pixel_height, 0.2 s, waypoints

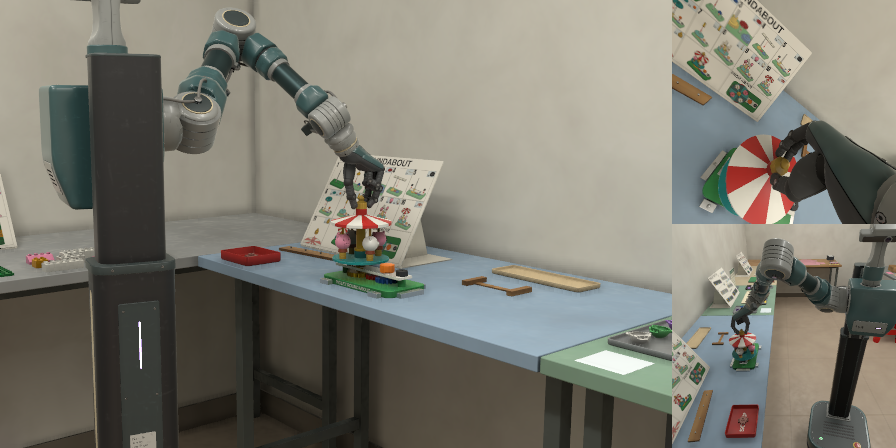R 59 234 1881, 1 100 1, 78 -1 63, 22, tips 16 27 124, 24 65 125, 7 64 125, -10 43 56, -22 42 51. Base. Camera 424, 0 15 99, 100 0 0

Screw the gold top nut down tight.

R360201189500460500504t500499500i500502500m500503500r500500500l501500501 B500500500
